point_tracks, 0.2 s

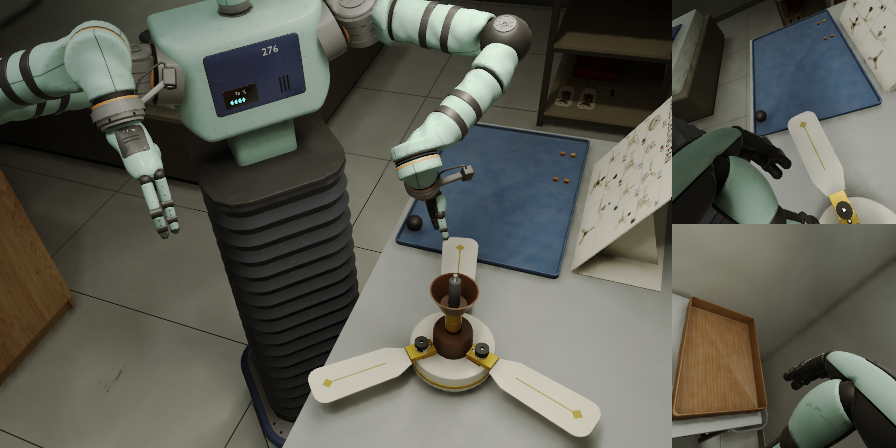R -230 -25 843, 10 73 67, 38 60 -71, 81, tips 13 -10 103, 18 89 104, 3 90 105. L 206 8 1227, 32 89 33, -1 35 -94, 49, tips 13 -9 105, 18 -70 106, 3 -70 105. Base. Camera 1938, -10 -73 -67
0: (133.8, 128.9, 0.763)
1: (155.1, 183.3, 0.879)
2: (169.2, 227.2, 0.808)
3: (0.013, -0.010, 0.103)
4: (0.018, 0.089, 0.104)
5: (0.003, 0.090, 0.105)
10: (424.6, 170.2, 1.188)
11: (444.3, 233.7, 1.195)
12: (439.1, 221.1, 1.259)
13: (0.013, -0.009, 0.105)
14: (0.018, -0.070, 0.106)
15: (0.003, -0.070, 0.105)
base: (0.000, 0.000, 0.000)

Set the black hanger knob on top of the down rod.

0: (134.7, 128.2, 0.763)
1: (155.7, 182.8, 0.879)
2: (169.8, 226.6, 0.808)
10: (426.6, 161.5, 1.239)
11: (439.5, 224.4, 1.252)
12: (435.8, 208.4, 1.322)
13: (0.013, -0.004, 0.105)
14: (0.018, -0.074, 0.106)
15: (0.003, -0.074, 0.105)
